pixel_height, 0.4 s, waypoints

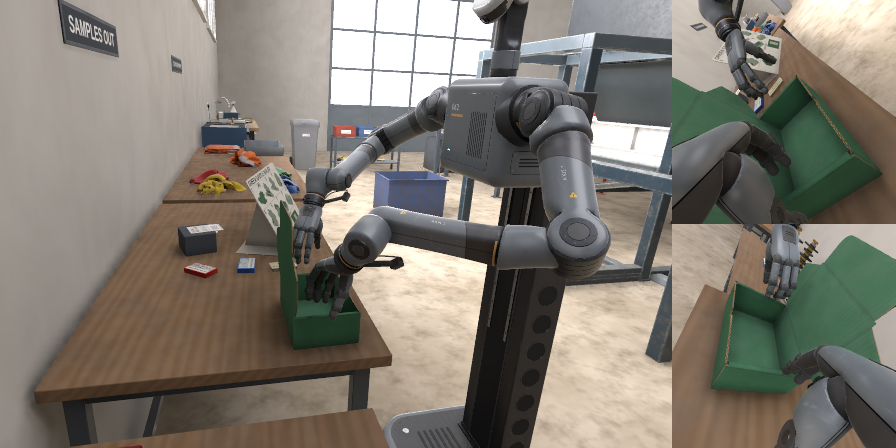R -57 447 1150, 0 100 0, -31 0 -95, 96, tips 17 -15 121, 29 107 123, 6 109 124, -18 108 120. L 0 453 848, -23 97 -6, 38 3 -92, 53, tips 17 -12 123, 27 -81 125, 6 -82 125, -16 -81 122. Base. Camera 563, 1 30 95, 100 -4 0

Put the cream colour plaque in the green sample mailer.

R303246110500533500500t500500500i500500500m500500500r500500500 L332303117509481480507t500504500i500497500m500497500r500497500 B500500500
